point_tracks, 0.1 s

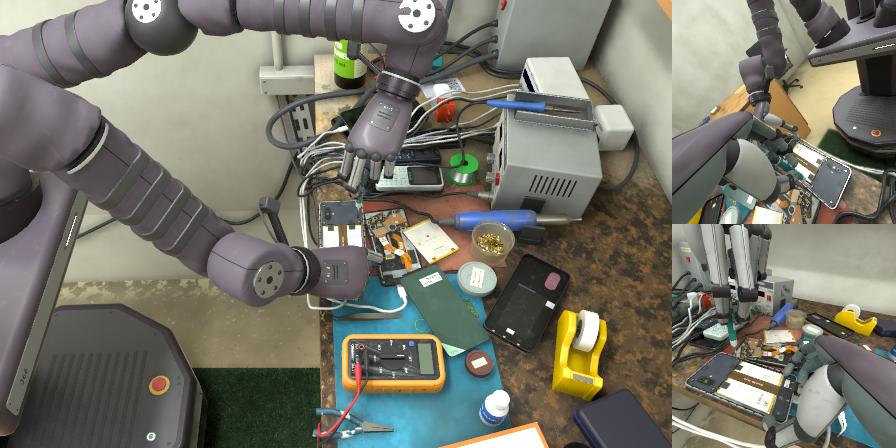R 8 68 914, 3 16 99, 100 -7 -2, 38, tips 16 5 134, 15 81 134, 7 35 80, -9 32 70, -22 32 62. L 38 -67 905, -8 66 74, 46 -64 62, 3, tips 15 -33 139, 24 -49 140, 7 -54 141, -9 -29 61, -22 -33 54. Camera 1549, 1 -63 -78
0: (338.5, 258.3, 0.795)
1: (322.0, 266.5, 0.914)
2: (358.2, 264.1, 0.913)
3: (0.016, 0.005, 0.134)
4: (0.015, 0.081, 0.134)
5: (0.007, 0.035, 0.080)
6: (-0.009, 0.032, 0.070)
7: (-0.022, 0.032, 0.062)
10: (368.5, 120.7, 0.816)
11: (362.2, 176.6, 0.912)
12: (356.0, 185.2, 0.898)
13: (0.015, -0.033, 0.139)
14: (0.024, -0.049, 0.140)
15: (0.007, -0.054, 0.141)
16: (-0.009, -0.029, 0.061)
17: (-0.022, -0.033, 0.054)

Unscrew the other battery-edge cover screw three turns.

0: (338.4, 258.7, 0.797)
1: (326.6, 266.6, 0.915)
2: (353.6, 264.8, 0.915)
3: (0.015, 0.008, 0.135)
4: (0.015, 0.077, 0.134)
6: (-0.009, 0.032, 0.069)
10: (370.6, 120.9, 0.820)
11: (363.2, 178.2, 0.914)
12: (357.8, 185.5, 0.901)
13: (0.016, -0.041, 0.137)
14: (0.023, -0.046, 0.138)
15: (0.006, -0.048, 0.138)
17: (-0.022, -0.033, 0.055)
